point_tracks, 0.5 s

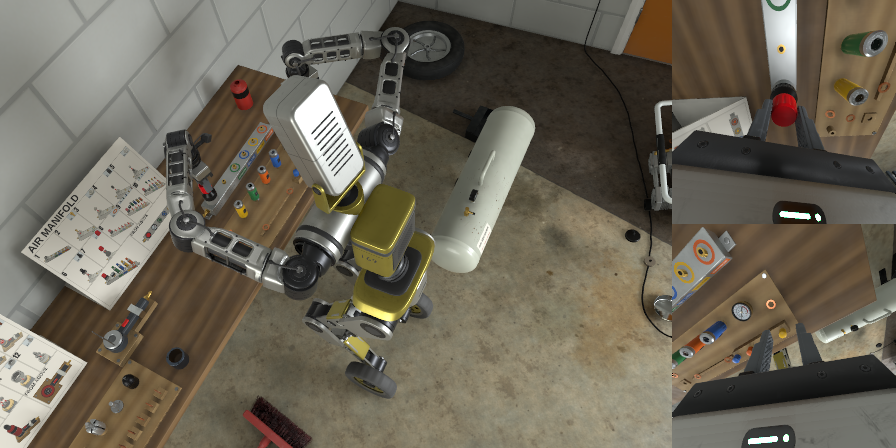R -97 -380 1714, 11 50 86, 73 -63 27, 33. L -404 -120 1651, 12 49 86, 72 56 -42, 33. Base. Camera 2234, -12 -50 -86
0: (297.9, 75.9, 1.611)
1: (298.3, 108.3, 1.707)
2: (310.7, 98.7, 1.721)
10: (189.4, 160.4, 1.548)
11: (208.5, 188.3, 1.640)
12: (197.9, 179.2, 1.662)
base: (0.000, 0.000, 0.000)

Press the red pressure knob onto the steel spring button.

0: (298.0, 75.9, 1.611)
1: (298.3, 108.3, 1.707)
2: (310.7, 98.7, 1.721)
10: (191.6, 164.3, 1.563)
11: (209.3, 190.7, 1.658)
12: (200.8, 183.4, 1.676)
